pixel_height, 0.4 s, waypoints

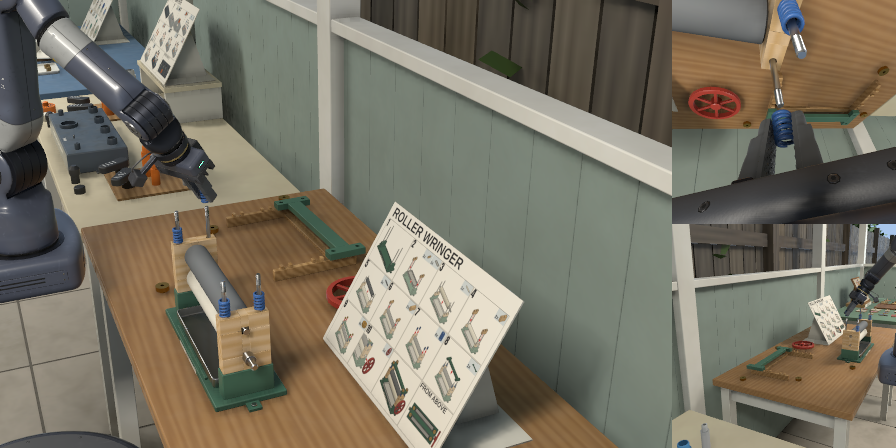R -258 637 1589, 33 84 44, -80 1 60, 18. Base. Camera 898, 0 41 91, 100 1 0

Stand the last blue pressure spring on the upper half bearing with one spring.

R204204236501500500482 B500500500
